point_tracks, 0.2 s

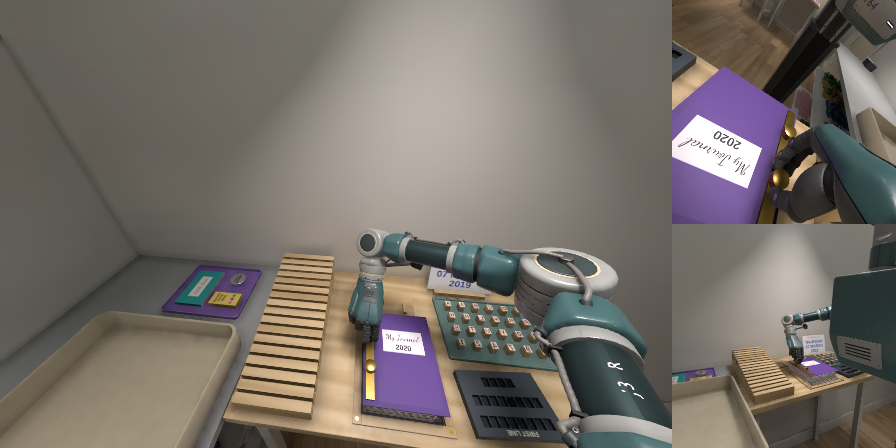R 88 268 566, 1 83 55, -24 54 -81, 17, tips 14 31 124, 24 63 125, 6 63 125, -10 40 60, -21 40 54. Base. Camera 608, 0 -84 -55
0: (373.7, 298.2, 0.500)
1: (370.5, 322.4, 0.581)
2: (368.9, 335.9, 0.551)
3: (0.014, 0.031, 0.124)
4: (0.024, 0.063, 0.125)
5: (0.006, 0.063, 0.125)
6: (-0.010, 0.040, 0.060)
7: (-0.021, 0.040, 0.054)
base: (0.000, 0.000, 0.000)

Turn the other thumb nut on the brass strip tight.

0: (374.1, 298.4, 0.500)
1: (372.8, 326.2, 0.573)
2: (367.4, 332.1, 0.560)
3: (0.018, 0.051, 0.117)
4: (0.022, 0.053, 0.122)
5: (0.006, 0.056, 0.121)
6: (-0.010, 0.041, 0.058)
7: (-0.021, 0.041, 0.052)
